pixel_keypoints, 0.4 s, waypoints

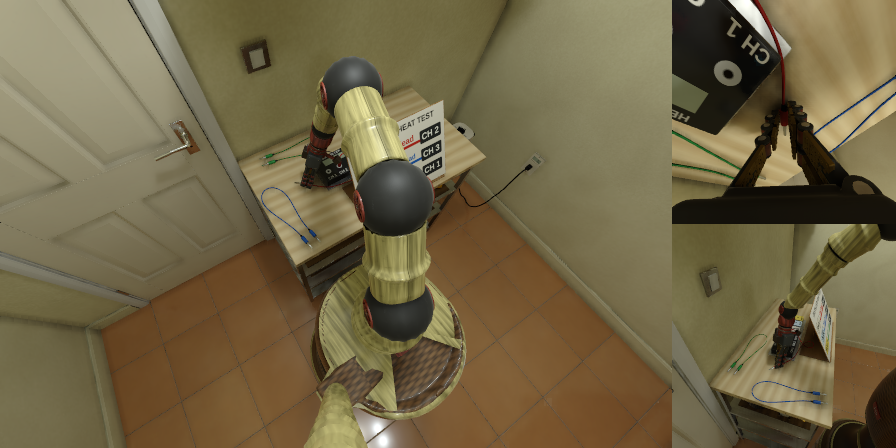R -116 -171 1127, -28 53 80, -17 79 -59, 13. Base. Camera 957, 0 -44 -90

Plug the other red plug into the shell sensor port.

R474390462471423463471429469
